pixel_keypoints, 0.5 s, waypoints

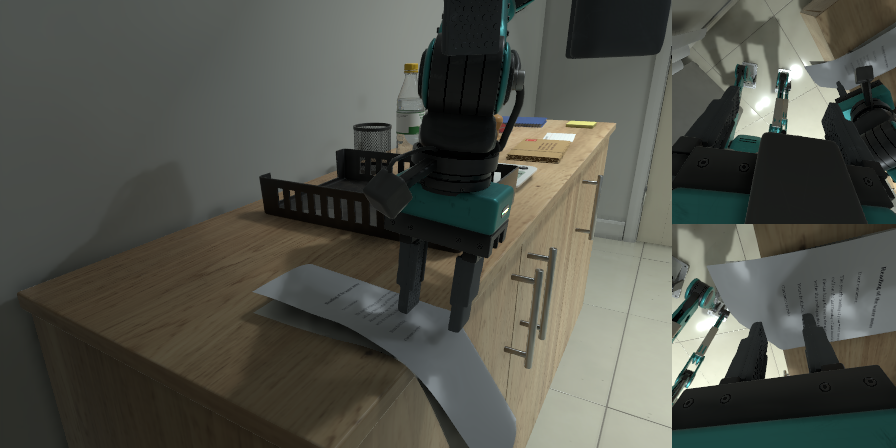R 93 77 462, -4 92 39, -83 -25 50, 40. L 79 -82 203, 3 94 34, -19 -33 93, 94. Camera 987, -3 -94 -34

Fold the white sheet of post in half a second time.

R572403510599601494542579499 L724039500
